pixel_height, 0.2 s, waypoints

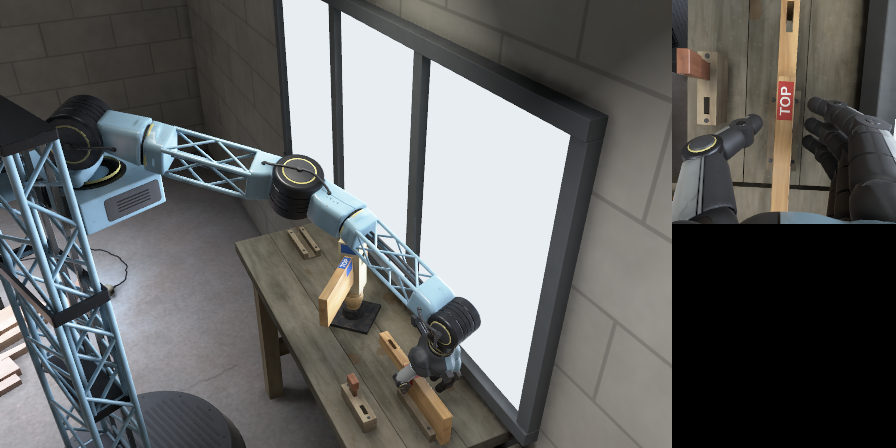R 174 1124 1072, -16 93 33, 91 2 41, 57, tips 0 -41 176, 30 39 178, 0 39 178, -30 39 178. Camera 1221, -1 54 84, 100 2 0

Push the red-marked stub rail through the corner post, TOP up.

R419387073500500499486t500508500i500492500m500492500r500491500
